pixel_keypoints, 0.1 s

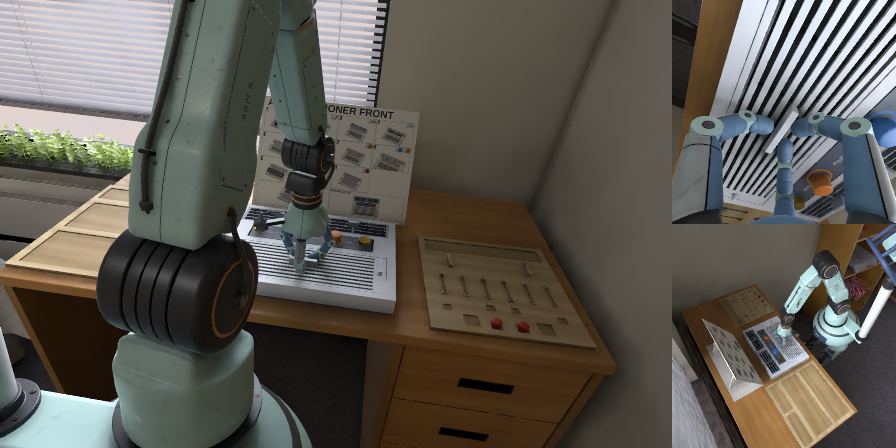R -67 81 828, -8 82 56, 13 -55 82, 20, tips 0 -21 133, 14 9 132, -14 9 132. Base. Camera 562, 7 -84 -54

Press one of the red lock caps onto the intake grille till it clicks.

R469484499466564495469545502t500502500i501500500m498501500 B500500500
